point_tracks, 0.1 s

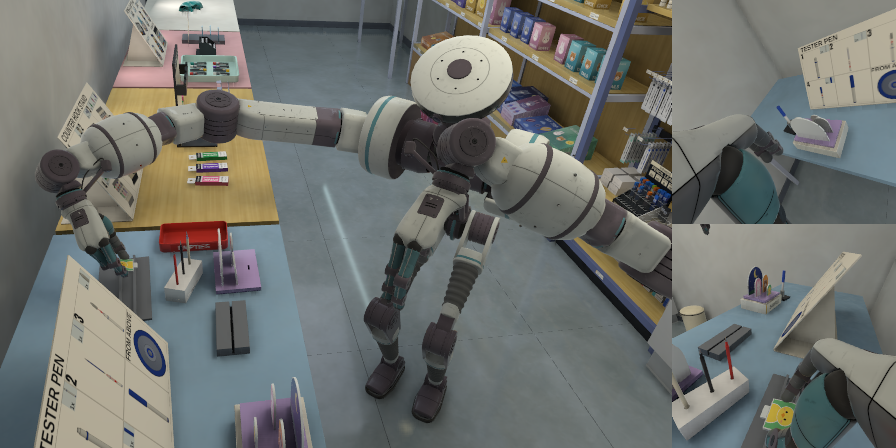R -503 92 1265, 33 70 63, 30 55 -78, 23, tips 23 28 153, 22 87 154, 9 56 78. L 130 92 969, -8 83 55, 50 -44 74, 119, tips 22 14 152, 30 -130 154, 6 -130 154. Base. Camera 887, 8 -83 -55
0: (89.5, 226.6, 1.190)
1: (121.1, 256.8, 1.282)
2: (120.8, 268.0, 1.248)
3: (0.023, 0.028, 0.153)
4: (0.022, 0.087, 0.154)
5: (0.009, 0.056, 0.078)
10: (418.0, 218.4, 0.904)
11: (421.8, 255.3, 1.021)
12: (391.1, 295.1, 0.918)
13: (0.022, 0.014, 0.152)
14: (0.030, -0.130, 0.154)
15: (0.006, -0.130, 0.154)
base: (0.000, 0.000, 0.000)

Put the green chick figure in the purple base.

0: (96.8, 213.5, 1.178)
1: (121.8, 249.9, 1.262)
2: (121.5, 256.9, 1.241)
3: (0.025, 0.055, 0.146)
4: (0.026, 0.061, 0.147)
5: (0.009, 0.055, 0.078)
10: (417.9, 218.3, 0.904)
11: (421.7, 255.2, 1.021)
12: (391.0, 295.1, 0.918)
